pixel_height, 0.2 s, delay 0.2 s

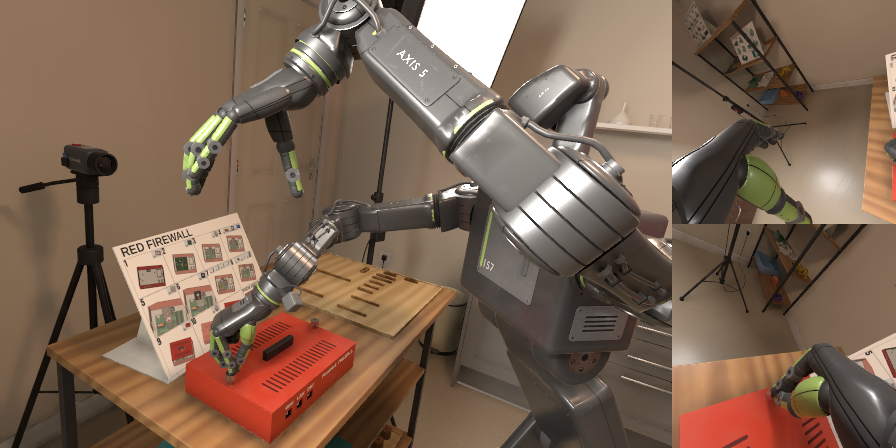R -142 463 670, 0 100 0, -97 0 -25, 0, tips 13 41 125, 23 47 124, 7 49 124, -10 41 60, -21 40 54. L -96 90 487, 0 100 0, 97 0 23, 96, tips 15 12 123, 21 -106 124, 4 -106 125, -13 -107 122, -28 -104 102. Base. Camera 568, 3 25 97, 99 -11 0

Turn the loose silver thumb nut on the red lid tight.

R232369099500608500500t502509497i501500500m499498500r500500500l500500501 L247184478500500500500 B500500500
